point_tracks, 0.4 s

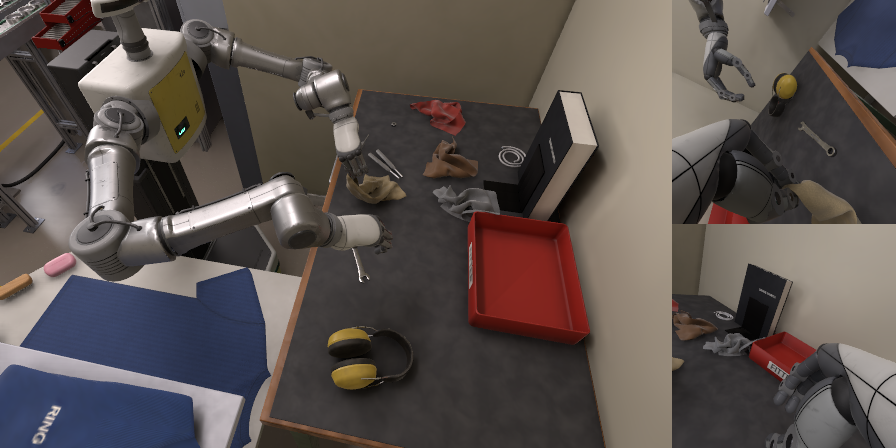R 64 39 861, 14 37 92, 98 -19 -7, 30, tips 15 27 134, 25 73 135, 6 74 135, -11 74 131. L 57 -144 1078, 37 62 69, -4 -73 68, 0, tips 18 -46 134, 27 -54 136, 6 -50 135, -11 -52 132. Base. Camera 1820, -1 -62 -78
0: (359.2, 220.1, 0.751)
1: (352.8, 242.5, 0.863)
2: (374.9, 238.2, 0.859)
3: (0.015, 0.027, 0.134)
4: (0.025, 0.073, 0.135)
5: (0.006, 0.074, 0.135)
6: (-0.011, 0.074, 0.131)
10: (339.7, 138.1, 0.996)
11: (355.1, 169.1, 1.085)
12: (355.6, 173.7, 1.071)
13: (0.018, -0.046, 0.134)
14: (0.027, -0.054, 0.136)
15: (0.006, -0.050, 0.135)
16: (-0.011, -0.052, 0.132)
base: (0.000, 0.000, 0.000)

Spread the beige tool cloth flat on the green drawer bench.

0: (359.2, 220.0, 0.751)
1: (352.9, 242.4, 0.863)
2: (374.8, 238.1, 0.859)
3: (0.014, 0.027, 0.134)
5: (0.006, 0.073, 0.135)
6: (-0.011, 0.074, 0.132)
10: (329.5, 151.2, 1.004)
11: (344.4, 181.3, 1.095)
12: (344.8, 186.1, 1.081)
13: (0.020, -0.063, 0.127)
14: (0.022, -0.042, 0.131)
15: (0.006, -0.047, 0.132)
